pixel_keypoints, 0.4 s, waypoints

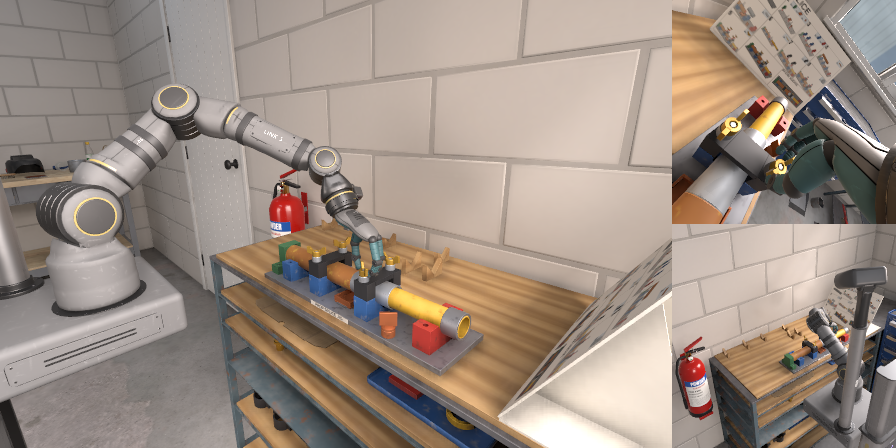R 58 84 694, 3 96 28, 61 20 -77, 26, tips 11 20 103, 18 59 106, 3 58 104. Base. Camera 411, -4 -96 -28

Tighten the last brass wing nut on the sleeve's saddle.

R538445514531532501547537526t520507498i500500500m498498500 B500500500
